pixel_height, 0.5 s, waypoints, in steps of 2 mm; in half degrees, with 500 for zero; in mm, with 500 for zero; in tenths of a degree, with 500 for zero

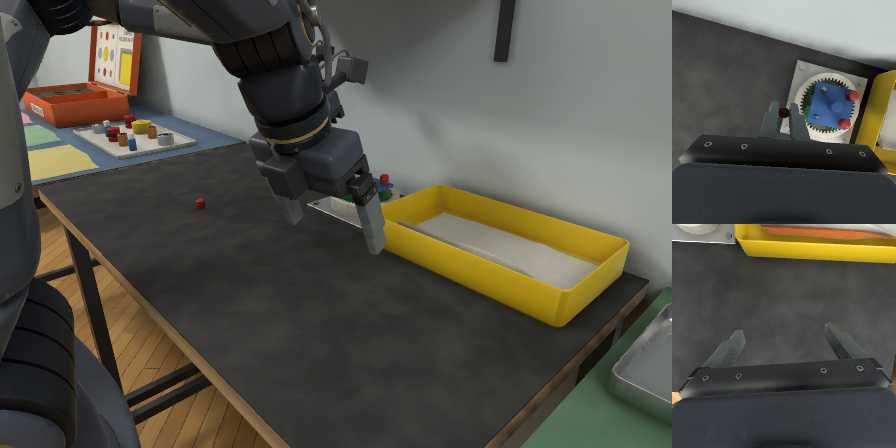R -6 223 489, 24 92 29, 77 0 -64, 110. L -23 235 816, 26 91 33, 78 0 -63, 14. Base. Camera 1144, 0 41 91, 100 1 0

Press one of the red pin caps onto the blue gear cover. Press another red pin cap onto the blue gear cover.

R332225460500500500500 L365158452501496500486
